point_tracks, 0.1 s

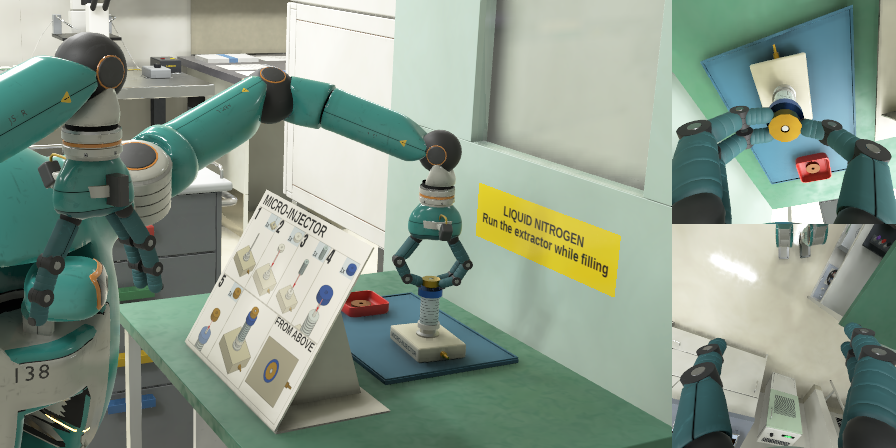R -251 72 1131, -3 97 26, 60 -19 78, 126, tips 0 -75 146, 12 74 147, -12 74 147. L 162 106 1843, -4 96 26, -99 -1 -11, 24, tips 0 23 130, 12 -18 130, -12 -16 131. Base. Camera 696, 3 -97 -26
0: (92.3, 180.2, 1.100)
1: (38.7, 309.5, 1.074)
2: (146.6, 276.3, 1.188)
3: (0.000, -0.075, 0.146)
4: (0.012, 0.074, 0.147)
5: (-0.012, 0.074, 0.147)
10: (434.5, 217.5, 1.812)
11: (417.5, 285.4, 1.841)
12: (442.7, 285.4, 1.846)
13: (0.000, 0.023, 0.130)
14: (0.012, -0.018, 0.130)
15: (-0.012, -0.016, 0.131)
base: (0.000, 0.000, 0.000)

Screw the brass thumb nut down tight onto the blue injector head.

0: (92.3, 180.1, 1.101)
1: (38.8, 309.5, 1.074)
2: (146.6, 276.3, 1.188)
10: (434.5, 217.6, 1.812)
11: (416.7, 286.1, 1.838)
12: (443.4, 285.0, 1.849)
13: (0.000, 0.026, 0.130)
14: (0.012, -0.021, 0.130)
15: (-0.012, -0.019, 0.131)
